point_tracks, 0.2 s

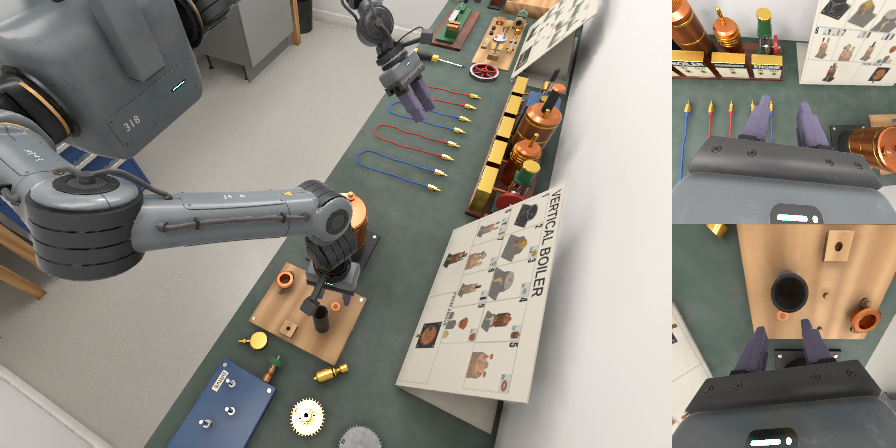R -3 152 755, 3 57 82, -96 -21 17, 47. L 203 -262 808, 58 74 33, -60 67 -44, 38. Base. Camera 779, -2 -57 -82
0: (331.6, 267.7, 0.656)
1: (348.6, 297.3, 0.749)
2: (318.6, 289.6, 0.761)
10: (395.5, 63.0, 0.768)
11: (416.6, 116.2, 0.795)
12: (428.9, 102.9, 0.821)
base: (0.000, 0.000, 0.000)

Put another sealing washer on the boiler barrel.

0: (332.1, 269.4, 0.659)
1: (348.6, 298.7, 0.752)
2: (318.8, 290.7, 0.763)
10: (395.7, 62.8, 0.768)
11: (416.8, 116.1, 0.794)
12: (429.1, 102.8, 0.820)
